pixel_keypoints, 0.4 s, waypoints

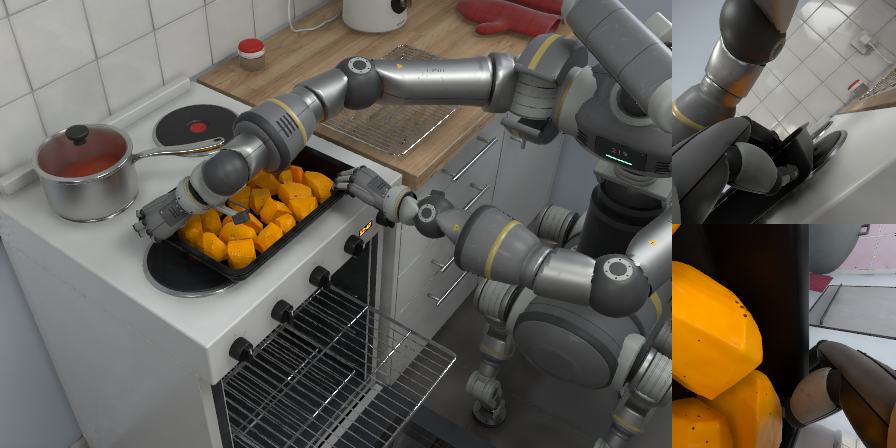R -316 12 1298, -47 14 87, -66 60 -45, 0, tips 13 32 103, 17 41 104, 2 41 103, -11 48 101, -23 41 91. L 20 -61 1381, -58 21 79, 55 82 18, 0, tips 15 -39 103, 19 -51 104, 5 -48 105, -10 -50 102, -22 -57 91. Camera 1817, 0 -75 -67

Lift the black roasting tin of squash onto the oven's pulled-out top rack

R339481489324491490315502490t504532482i500483491m503491495r501493498l500500500 L552414491514445491508432491t499472482i497516494m499511494r500506497l501502500
